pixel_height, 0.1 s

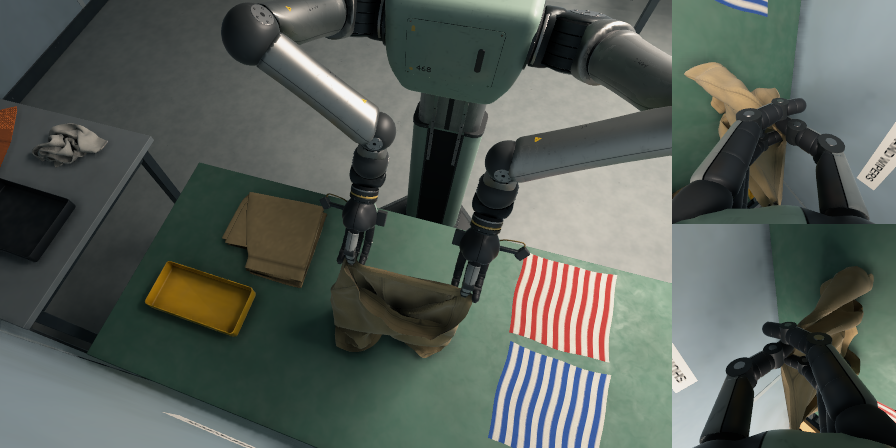R -55 913 393, -23 74 -63, 25 67 70, 0, tips 0 2 141, 23 -13 140, 0 17 149, -23 5 145. L 185 915 310, -23 75 -62, -25 -66 -70, 0, tips 0 -1 140, 23 14 139, 0 -14 150, -23 -6 144. Base. Camera 1280, -9 88 47, 100 10 0

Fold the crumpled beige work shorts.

R355253327503501499501t500516489i500501500m500478491r500491496 L465283325503500498500t500485490i500500500m500526488r500506498 B500500500
